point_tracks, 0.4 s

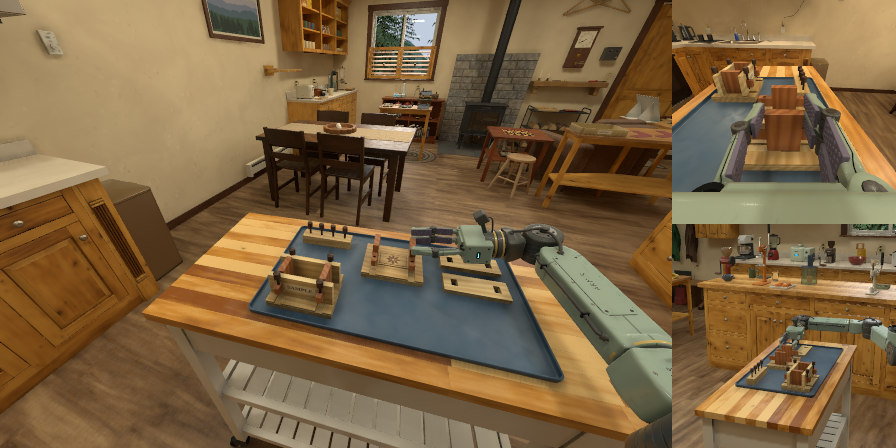R 203 47 600, -96 1 29, 24 -53 81, 49. Base. Camera 1371, 0 -84 -55
0: (473.0, 242.8, 0.565)
1: (418.4, 250.9, 0.572)
2: (417.5, 234.1, 0.628)
base: (0.000, 0.000, 0.000)

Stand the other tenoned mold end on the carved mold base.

0: (474.3, 247.7, 0.571)
1: (420.3, 251.9, 0.575)
2: (419.4, 236.0, 0.627)
